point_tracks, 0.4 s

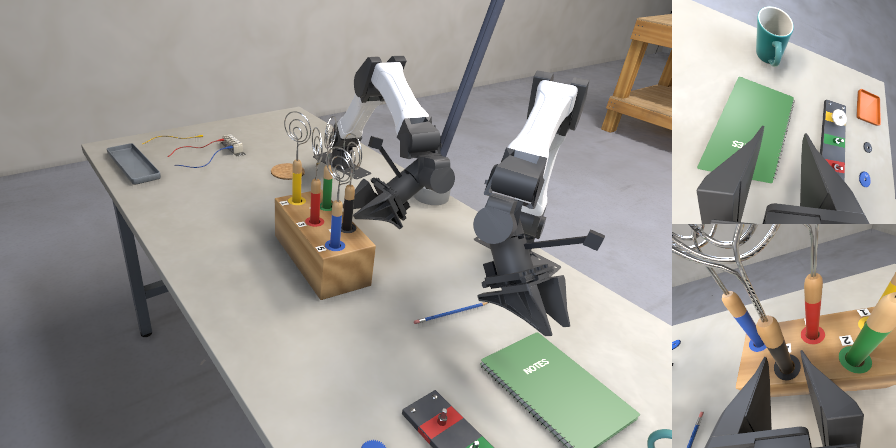R 35 -31 1047, -77 63 -13, -50 -47 72, 42. L 338 154 779, 24 97 -9, -78 14 -60, 50. Camera 676, 5 -85 -53
0: (395.4, 172.5, 1.063)
1: (359.8, 214.9, 1.025)
2: (344.0, 201.4, 1.070)
10: (533.3, 247.3, 0.790)
11: (542.5, 328.9, 0.758)
12: (566.2, 317.3, 0.800)

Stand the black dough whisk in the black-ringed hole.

0: (414.5, 160.5, 1.085)
1: (386.2, 205.6, 1.046)
2: (367.6, 194.6, 1.089)
10: (533.2, 247.3, 0.790)
11: (542.4, 329.0, 0.758)
12: (566.2, 317.3, 0.800)
